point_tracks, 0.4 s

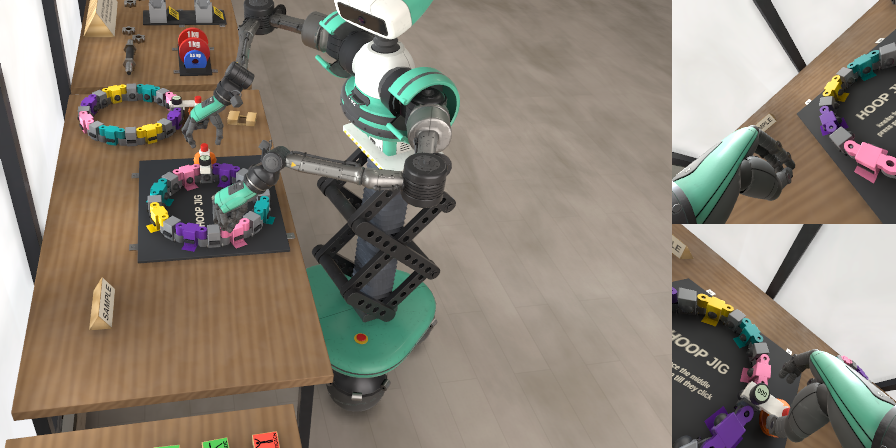R -374 -237 1970, -6 79 61, -98 8 -20, 54, tips 15 12 124, 24 81 125, 6 82 125, -10 40 66, -21 39 60. L -253 3 1648, -8 79 61, 99 -2 16, 0, tips 16 -44 122, 24 -53 126, 5 -49 125, -10 -41 60, -22 -40 55. Base. Camera 1187, 8 -78 -62
0: (202.0, 103.1, 1.896)
1: (217.4, 139.7, 1.977)
2: (191.3, 141.2, 1.962)
3: (0.015, 0.012, 0.124)
4: (0.024, 0.081, 0.125)
5: (0.006, 0.082, 0.125)
6: (-0.010, 0.040, 0.066)
7: (-0.021, 0.039, 0.060)
10: (228.9, 182.8, 1.575)
11: (233.7, 224.0, 1.650)
12: (225.3, 224.2, 1.647)
13: (0.016, -0.044, 0.122)
14: (0.024, -0.053, 0.126)
15: (0.005, -0.049, 0.125)
16: (-0.010, -0.041, 0.060)
17: (-0.022, -0.040, 0.055)
base: (0.000, 0.000, 0.000)

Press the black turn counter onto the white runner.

0: (201.3, 110.3, 1.895)
1: (216.8, 146.5, 1.977)
2: (190.5, 148.0, 1.962)
10: (228.9, 182.9, 1.575)
11: (233.8, 224.0, 1.650)
12: (225.3, 224.2, 1.647)
13: (0.015, -0.045, 0.122)
14: (0.023, -0.052, 0.125)
15: (0.004, -0.049, 0.125)
17: (-0.021, -0.041, 0.054)
